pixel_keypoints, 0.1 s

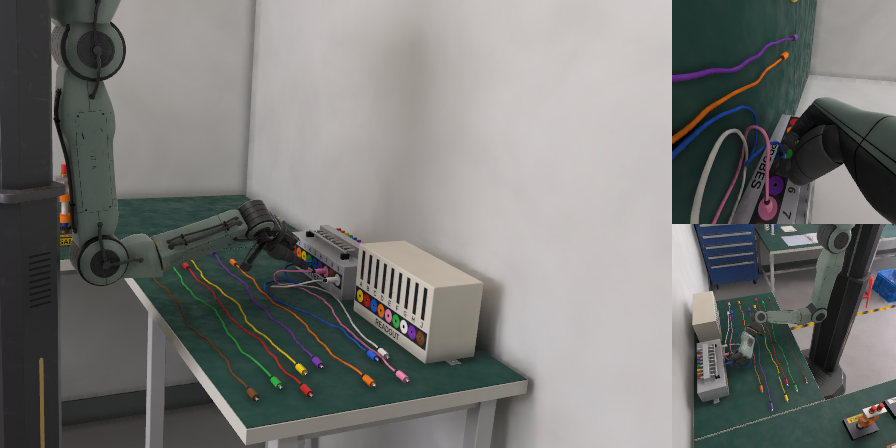R -89 95 2006, 67 53 52, -45 -26 85, 0, tips 19 43 148, 22 70 150, 8 54 76, -14 52 67. Base. Camera 663, 8 -96 -26

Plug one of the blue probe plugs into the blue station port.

R429518501466559501462555501t502514496i502486495m500500500r500500500
